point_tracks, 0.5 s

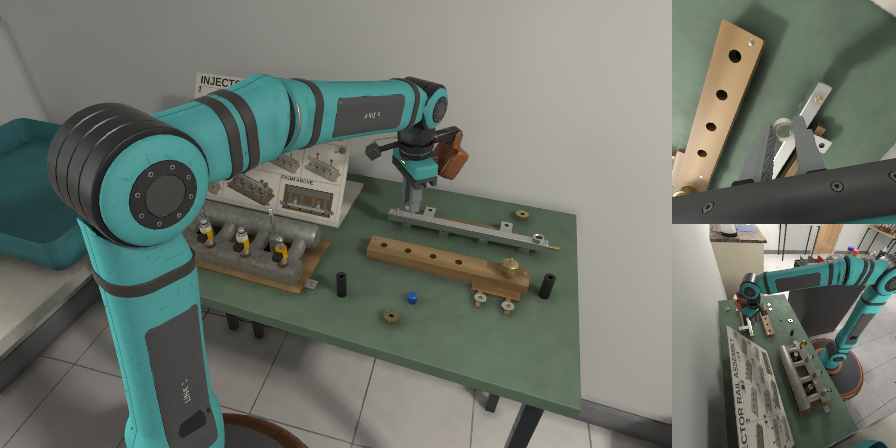R 159 -44 980, 3 78 62, -31 -58 75, 20. Camera 671, -3 -78 -62
0: (414.1, 152.4, 0.906)
1: (414.1, 207.4, 0.965)
2: (405.9, 196.9, 0.995)

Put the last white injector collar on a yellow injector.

0: (354.5, 158.3, 0.848)
1: (357.1, 213.1, 0.915)
2: (352.0, 207.7, 0.930)
